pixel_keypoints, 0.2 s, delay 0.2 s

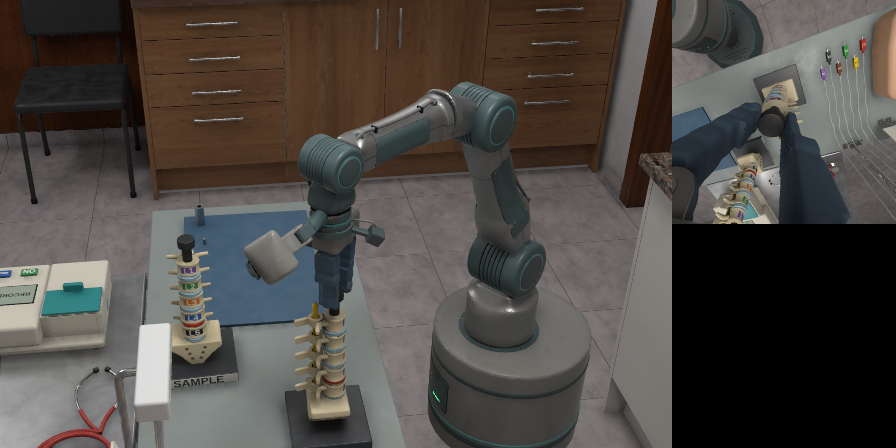R -9 122 1519, -1 85 52, -46 46 -76, 29. Base. Camera 2044, 0 -85 -53

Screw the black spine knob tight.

R491514506501603496477608515 B500500500
